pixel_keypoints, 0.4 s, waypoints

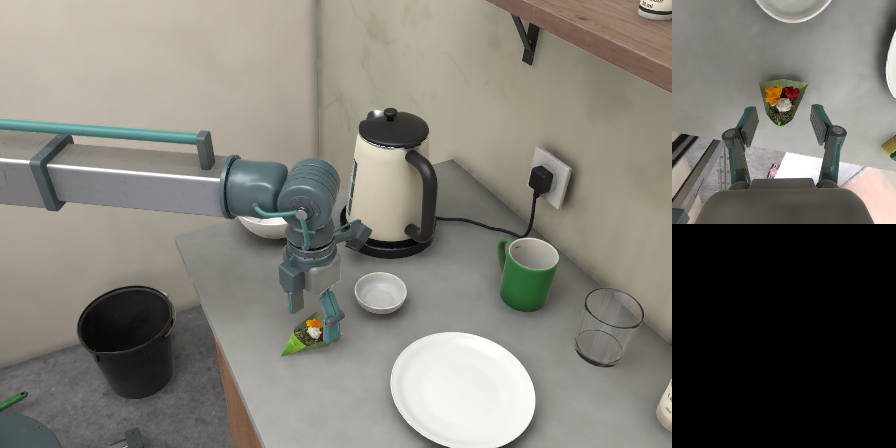R -34 141 923, 0 79 62, 69 45 -57, 68. Base. Camera 732, 0 -79 -62

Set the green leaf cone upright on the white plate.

R475582529457644526496691528
